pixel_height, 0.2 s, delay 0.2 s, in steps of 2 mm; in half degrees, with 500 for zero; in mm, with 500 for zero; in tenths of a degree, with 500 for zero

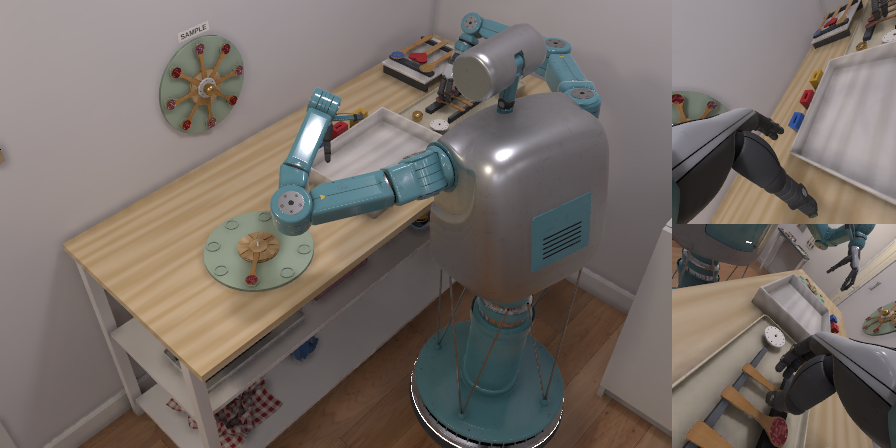R 341 1261 1923, 0 100 0, -70 0 -71, 31, tips 15 24 124, 24 70 125, 6 70 125. L -59 1148 1528, 0 100 0, 27 0 -96, 96, tips 15 12 123, 21 -106 124, 4 -106 125. Base. Camera 2120, -1 68 73, 100 2 0

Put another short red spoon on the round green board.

R450102417500499500487t500507500i500493500m500492500 B500500500
